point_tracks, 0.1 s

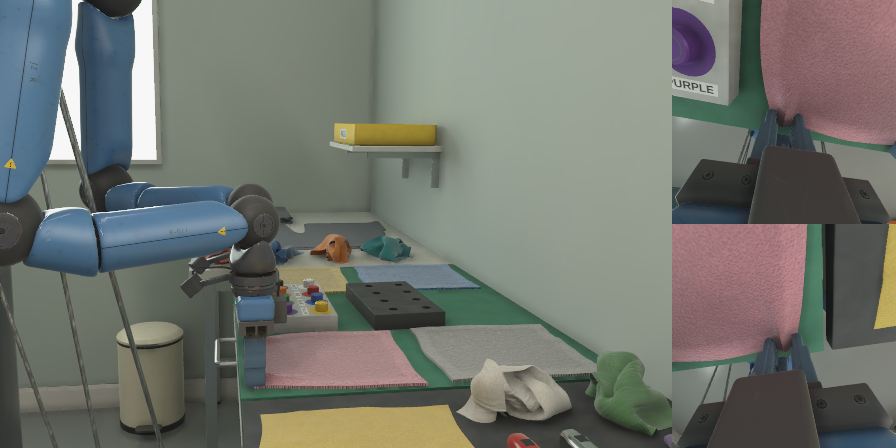R -118 217 976, -1 99 15, 19 15 -97, 20. L -143 191 1144, -1 99 15, 19 15 -97, 20. Base. Camera 1181, 1 -99 -15
0: (252.8, 292.4, 0.957)
1: (252.7, 367.7, 0.995)
2: (254.6, 378.0, 0.956)
10: (250.1, 266.0, 1.126)
11: (251.9, 338.6, 1.125)
12: (250.3, 331.3, 1.164)
base: (0.000, 0.000, 0.000)

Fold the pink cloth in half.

0: (252.3, 293.5, 0.959)
1: (252.3, 369.4, 0.995)
2: (253.9, 378.1, 0.961)
10: (250.2, 266.9, 1.125)
11: (251.8, 339.1, 1.126)
12: (250.5, 332.7, 1.160)
